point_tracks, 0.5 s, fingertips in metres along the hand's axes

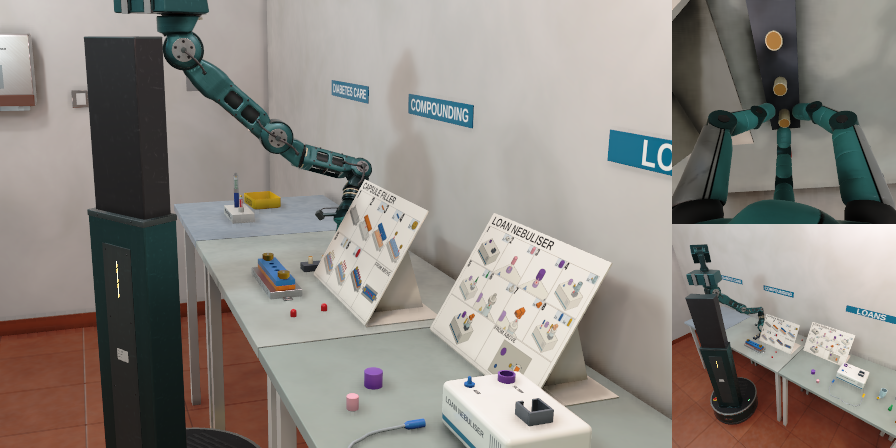R 42 87 2284, -1 97 23, 31 -22 92, 25, tips 0 -21 153, 18 10 152, -18 10 152. Base. Camera 655, 0 -97 -23
0: (349.9, 212.6, 2.256)
1: (347.1, 255.0, 2.264)
2: (351.7, 251.0, 2.305)
3 thumb: (0.000, -0.021, 0.153)
4 index: (0.018, 0.010, 0.152)
5 middle: (-0.018, 0.010, 0.152)
base: (0.000, 0.000, 0.000)

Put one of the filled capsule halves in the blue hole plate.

0: (350.0, 212.5, 2.256)
1: (348.1, 254.1, 2.272)
2: (350.8, 251.7, 2.297)
3 thumb: (0.000, -0.011, 0.152)
4 index: (0.011, 0.006, 0.152)
5 middle: (-0.010, 0.006, 0.152)
